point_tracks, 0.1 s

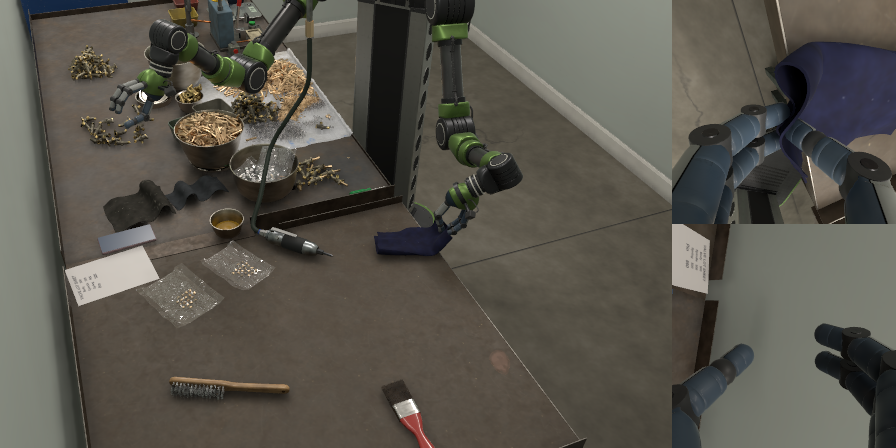R -543 -278 1771, -57 76 -32, -21 -51 -83, 45, tips 0 -32 145, 12 31 146, -12 31 146. L 304 13 1923, -32 74 59, -95 -21 -24, 0, tips 0 8 145, 12 -4 148, -12 -5 148. Camera 1286, 2 -77 -64
0: (153.2, 81.8, 1.809)
1: (128.4, 122.4, 1.798)
2: (116.4, 106.0, 1.744)
3: (0.000, -0.032, 0.145)
4: (0.012, 0.031, 0.146)
5: (-0.012, 0.031, 0.146)
10: (462.7, 194.7, 1.852)
11: (441.1, 227.1, 1.921)
12: (447.7, 228.5, 1.926)
13: (0.000, 0.008, 0.145)
14: (0.012, -0.004, 0.148)
15: (-0.012, -0.005, 0.148)

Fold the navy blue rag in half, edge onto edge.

0: (153.3, 81.7, 1.809)
1: (128.6, 122.4, 1.798)
2: (116.5, 105.9, 1.743)
4: (0.012, 0.031, 0.147)
5: (-0.012, 0.031, 0.147)
10: (472.8, 197.9, 1.860)
11: (445.0, 227.6, 1.922)
12: (451.1, 229.9, 1.929)
13: (0.000, -0.012, 0.135)
14: (0.012, 0.013, 0.139)
15: (-0.012, 0.013, 0.139)
